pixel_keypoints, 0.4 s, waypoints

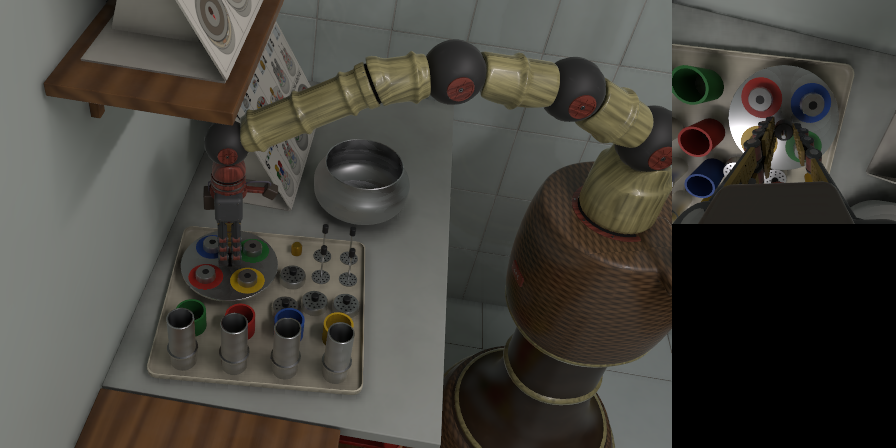R -217 54 1504, -8 72 69, -11 -70 71, 28. Camera 1168, 9 -72 -69

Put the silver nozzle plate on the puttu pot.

R432400484431474491431464478
